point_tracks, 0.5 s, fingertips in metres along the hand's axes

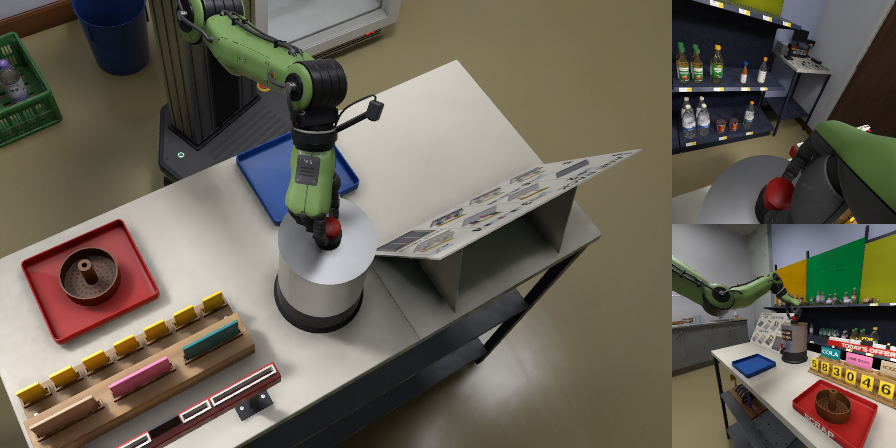R -11 3 1075, 16 54 83, -29 83 -48, 18, tips 16 25 124, 14 71 125, 7 44 63, -10 43 56. Base. Camera 2058, 9 -47 -88
0: (312.5, 178.2, 0.975)
1: (331.1, 214.4, 1.084)
2: (323.8, 235.1, 1.066)
3 thumb: (0.016, 0.025, 0.124)
4 index: (0.014, 0.071, 0.125)
5 middle: (0.007, 0.044, 0.063)
6 ring: (-0.010, 0.043, 0.056)
base: (0.000, 0.000, 0.000)

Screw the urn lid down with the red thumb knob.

0: (361.4, 171.3, 0.995)
1: (321.0, 214.4, 1.084)
2: (337.4, 234.9, 1.069)
3 thumb: (0.015, 0.021, 0.124)
4 index: (0.015, 0.072, 0.125)
5 middle: (0.007, 0.044, 0.068)
6 ring: (-0.010, 0.042, 0.060)
